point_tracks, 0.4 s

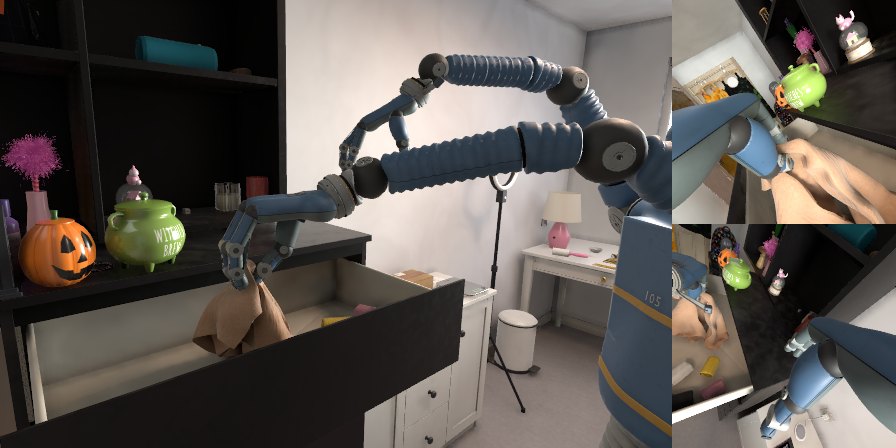R 122 -156 1140, -1 98 19, -99 -3 10, 154, tips 26 -17 196, 37 167 199, 7 168 200, -22 168 194. L -180 98 777, -43 90 3, 84 39 37, 6, tips 26 -53 199, 37 -84 201, 7 -85 201, -22 -83 194. Camera 1510, 2 -98 -19
0: (378.8, 125.7, 1.117)
1: (407.9, 169.2, 1.131)
2: (347.2, 168.1, 1.148)
3: (0.026, -0.017, 0.196)
4: (0.037, 0.167, 0.199)
5: (0.007, 0.168, 0.200)
6: (-0.022, 0.168, 0.194)
10: (269.0, 217.4, 0.774)
11: (249.1, 275.0, 0.782)
12: (236.9, 270.6, 0.773)
13: (0.026, -0.053, 0.199)
14: (0.037, -0.084, 0.201)
15: (0.007, -0.085, 0.201)
16: (-0.022, -0.083, 0.194)

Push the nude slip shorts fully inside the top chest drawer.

0: (379.2, 125.5, 1.116)
1: (408.3, 169.1, 1.131)
2: (347.5, 167.9, 1.148)
10: (258.8, 254.7, 0.764)
11: (236.2, 312.0, 0.770)
12: (226.6, 308.6, 0.763)
13: (0.030, -0.090, 0.186)
14: (0.036, -0.062, 0.192)
15: (0.008, -0.075, 0.195)
16: (-0.022, -0.081, 0.194)
